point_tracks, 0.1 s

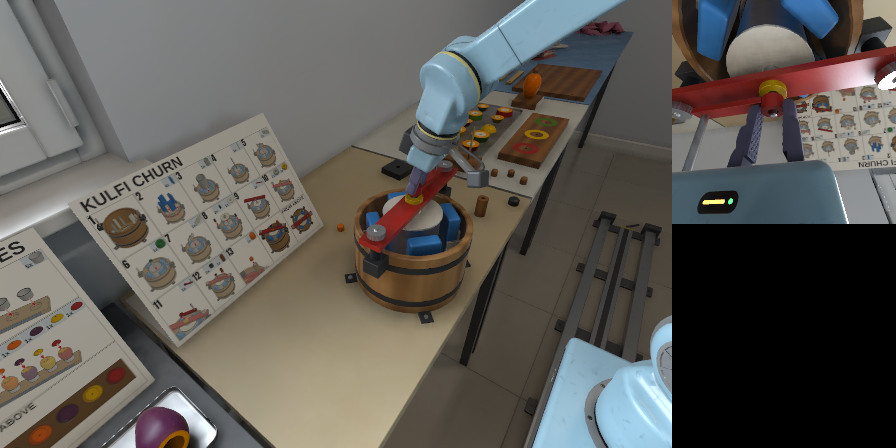R 134 -66 623, -15 67 73, -59 53 -61, 24. Base. Camera 564, -6 -78 -62
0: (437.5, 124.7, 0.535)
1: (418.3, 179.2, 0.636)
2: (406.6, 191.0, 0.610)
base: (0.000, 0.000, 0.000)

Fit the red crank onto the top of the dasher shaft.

0: (437.0, 128.6, 0.539)
1: (414.9, 185.2, 0.633)
2: (409.6, 190.7, 0.620)
